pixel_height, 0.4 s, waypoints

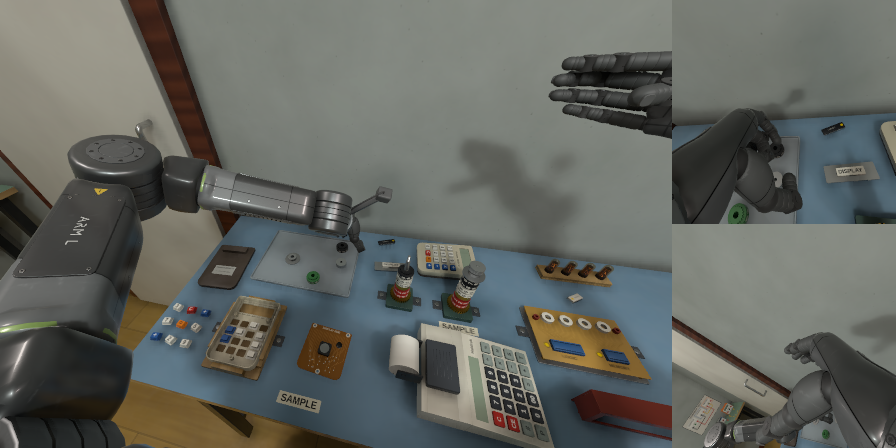R 263 63 283, -99 3 17, 17 1 99, 96, tips 15 -12 123, 21 106 124, 4 106 125, -13 107 122, -28 104 102. L 46 453 466, 35 93 7, 20 0 -98, 25, tips 17 -19 107, 16 -74 108, 7 -43 74, -10 -40 66, -21 -40 60. Camera 568, -1 65 76, 100 2 0

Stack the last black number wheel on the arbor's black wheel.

R601080505500500500500 L338238048499557498499t499500500i500500500m500500500l500500500
